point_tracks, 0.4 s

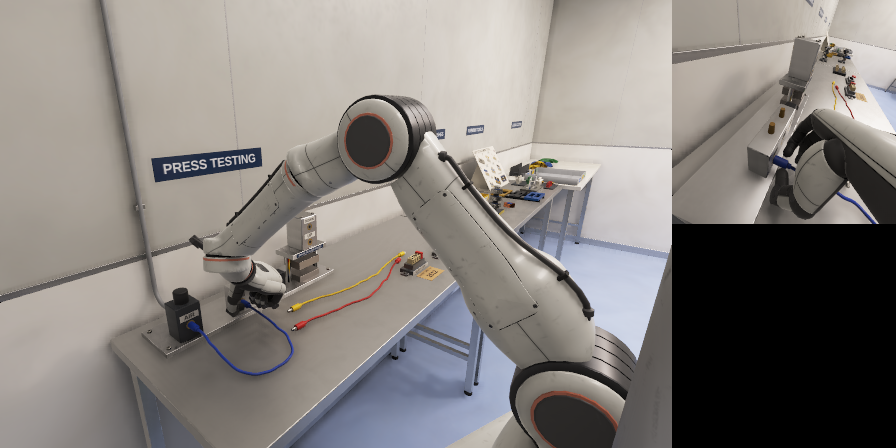R -235 220 940, -32 80 50, 58 -25 77, 11, tips 24 44 155, 25 90 157, 9 62 102, -14 58 90, -30 55 81. Base. Camera 529, -1 -95 -30
0: (255.4, 273.2, 0.879)
1: (241.2, 309.0, 0.928)
2: (250.5, 303.8, 0.952)
3: (0.024, 0.044, 0.155)
4: (0.025, 0.090, 0.157)
5: (0.009, 0.062, 0.102)
6: (-0.014, 0.058, 0.090)
7: (-0.030, 0.055, 0.081)
base: (0.000, 0.000, 0.000)

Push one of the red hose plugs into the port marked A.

0: (257.1, 272.7, 0.873)
1: (242.9, 308.7, 0.922)
2: (252.0, 303.7, 0.946)
3: (0.024, 0.043, 0.154)
4: (0.024, 0.090, 0.156)
5: (0.009, 0.062, 0.106)
6: (-0.014, 0.057, 0.094)
7: (-0.030, 0.056, 0.083)
